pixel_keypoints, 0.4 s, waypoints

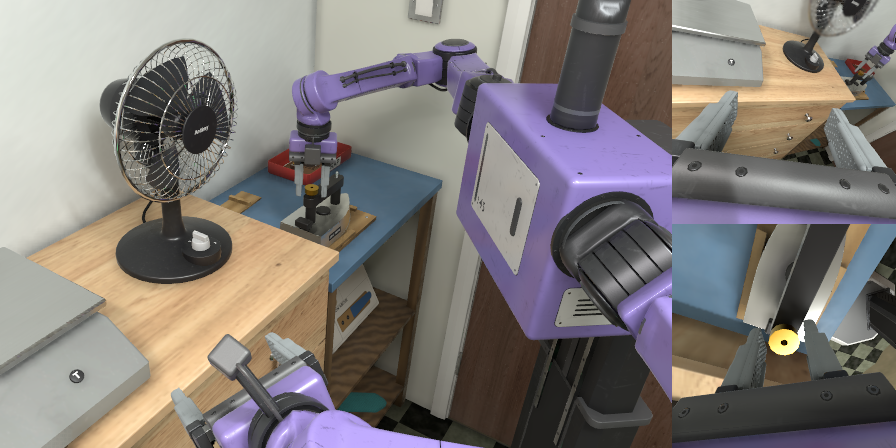R -52 -74 1338, -6 85 52, 100 5 3, 42. L -101 149 619, -48 -14 86, 81 -44 38, 94. Base. Camera 775, 5 -85 -52

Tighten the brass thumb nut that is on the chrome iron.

R477367499467454482481437517 L446802500 B500500500
